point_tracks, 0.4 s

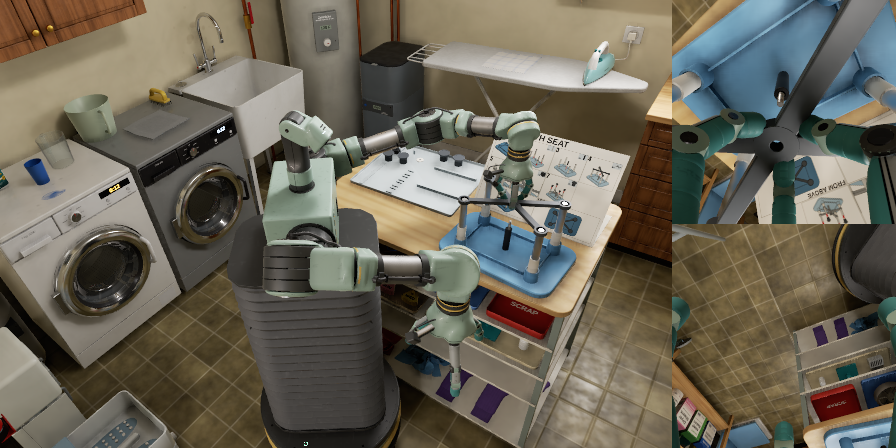R 226 262 983, 9 77 63, 1 -63 77, 142, tips 0 -82 147, 71 41 147, -71 41 147. L 522 -70 1446, 10 79 61, -72 -37 59, 30, tips 0 20 145, 21 -12 146, -21 -12 146. Base. Camera 1952, -9 -77 -63
0: (450.5, 313.8, 0.908)
1: (454.1, 388.5, 0.921)
2: (440.4, 320.9, 1.046)
3: (0.000, -0.082, 0.147)
4: (0.071, 0.041, 0.147)
5: (-0.071, 0.041, 0.147)
10: (515.8, 164.6, 1.373)
11: (502.8, 196.5, 1.461)
12: (518.4, 202.2, 1.431)
13: (0.000, 0.020, 0.145)
14: (0.021, -0.012, 0.146)
15: (-0.021, -0.012, 0.146)
base: (0.000, 0.000, 0.000)

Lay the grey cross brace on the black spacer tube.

0: (450.6, 313.8, 0.908)
1: (454.1, 388.6, 0.921)
2: (440.5, 321.0, 1.046)
10: (513.2, 180.4, 1.406)
11: (502.9, 211.5, 1.490)
12: (513.5, 215.6, 1.469)
13: (0.000, 0.004, 0.138)
14: (-0.009, 0.000, 0.128)
15: (0.009, -0.001, 0.128)
